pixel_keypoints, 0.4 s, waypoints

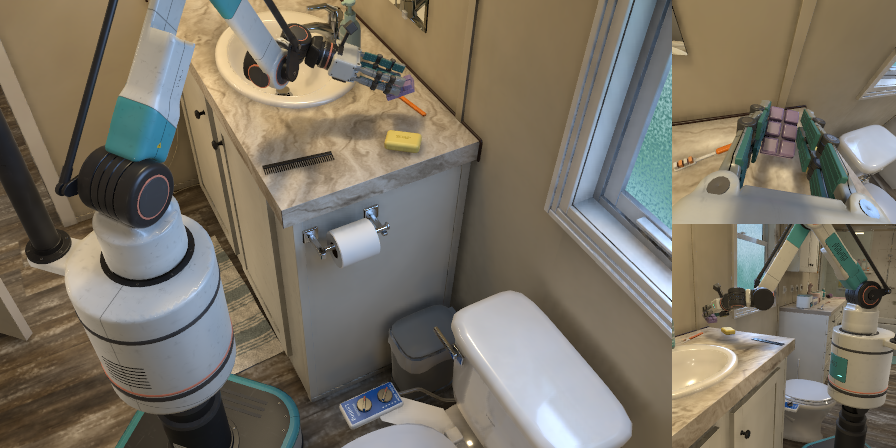R 139 -350 1679, 94 27 20, -5 72 -69, 44. Camera 1604, -3 -69 -72

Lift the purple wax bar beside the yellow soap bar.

R510258500556270498557291501
